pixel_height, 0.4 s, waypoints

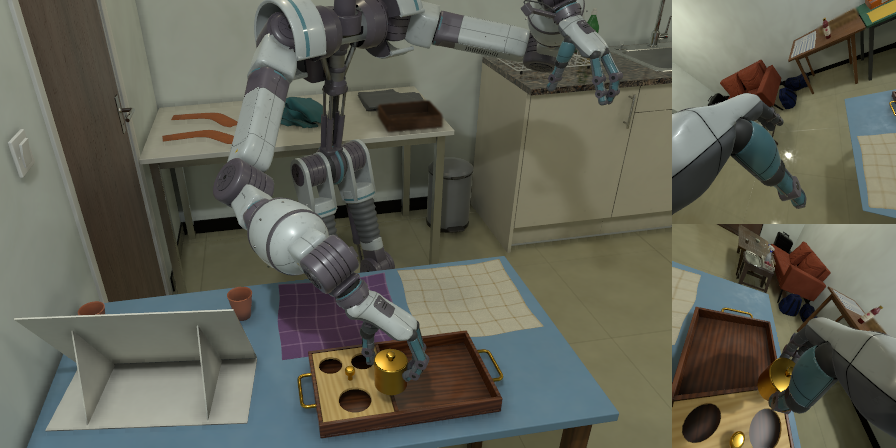R 78 810 853, 0 100 0, 92 0 -39, 59, tips 21 14 153, 30 94 155, 5 93 155. L 562 438 1359, 0 100 0, -60 0 80, 119, tips 22 14 152, 30 -130 154, 6 -130 154. Base. Camera 944, -2 50 87, 100 4 0

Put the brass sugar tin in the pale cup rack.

R357371112500500500485t501516499i500490499m500494499 L577090507500500500500 B500500500
